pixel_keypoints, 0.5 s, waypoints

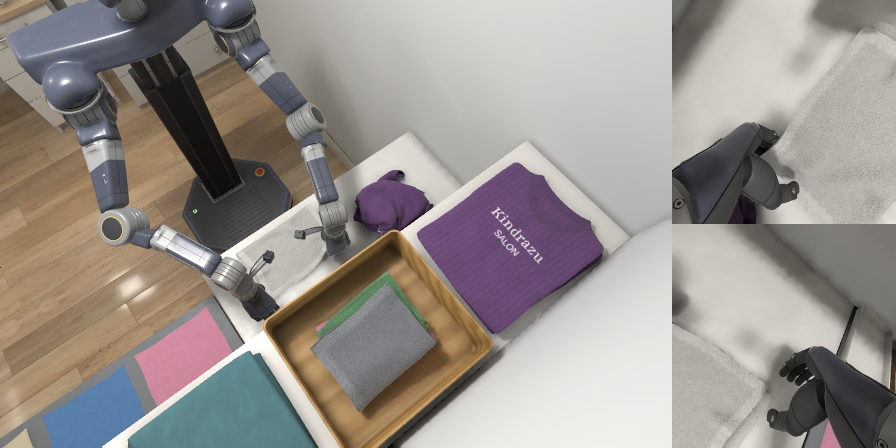R -211 215 1208, -16 6 98, 63 78 5, 50, tips 15 15 124, 21 79 125, 4 79 125, -12 80 122, -28 82 109. L -31 45 1321, -23 -19 96, -33 -91 -26, 40, tips 15 -20 124, 21 -74 126, 4 -74 126, -12 -74 122, -28 -76 110. Base. Camera 1286, 0 -37 -93

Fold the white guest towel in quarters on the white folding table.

R428614499420591499437622500t500500500i500500500r500500500l500501500 L508541486496520493504549487t500501500i500499500r500498500l500498500 B500500500
